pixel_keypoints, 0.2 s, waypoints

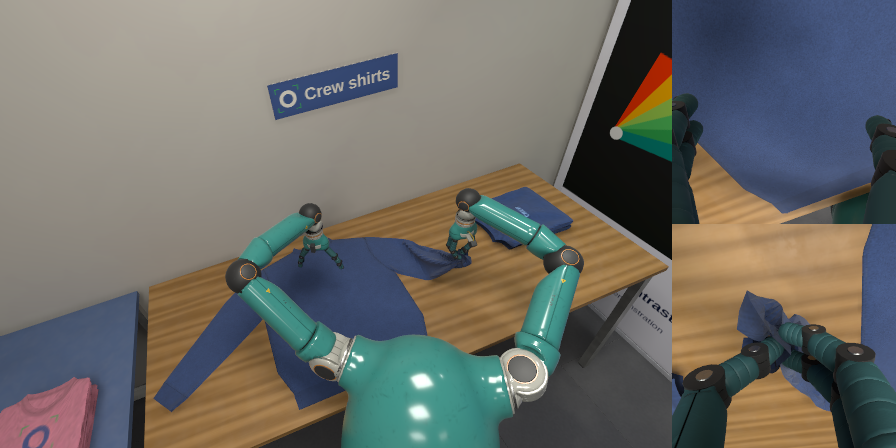R 422 100 1264, 11 73 67, -97 22 -8, 0, tips 0 -8 145, 12 4 147, -12 4 147. L -55 142 1323, 11 73 67, 97 7 -24, 126, tips 0 75 145, 12 -74 147, -12 -74 147. Base. Camera 1185, -11 -73 -67

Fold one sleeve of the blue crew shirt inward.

R621502485621539487613543485t500532478i500475485m500475484 L479522500 B500500500
